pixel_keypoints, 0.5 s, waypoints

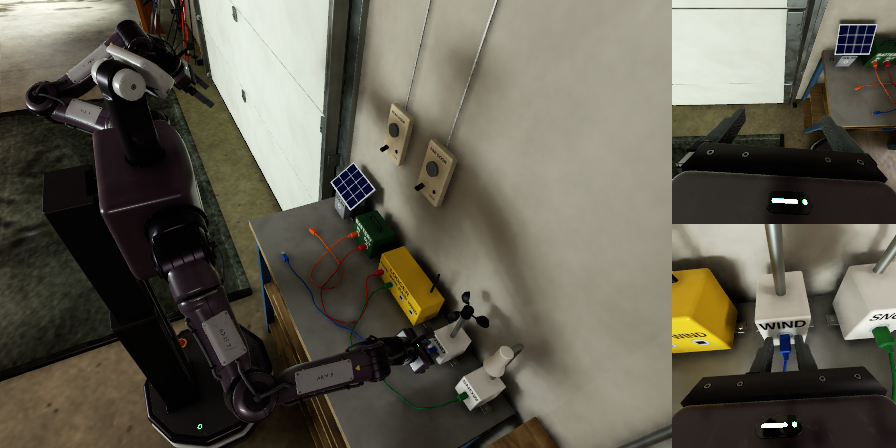R 270 358 1093, 66 22 72, 43 67 -60, 30. L -439 -442 1306, 52 38 76, 34 72 -60, 110. Base. Camera 1909, 7 -68 -73

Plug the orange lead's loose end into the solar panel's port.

R562686467579669473590692474 L341270499 B499500499
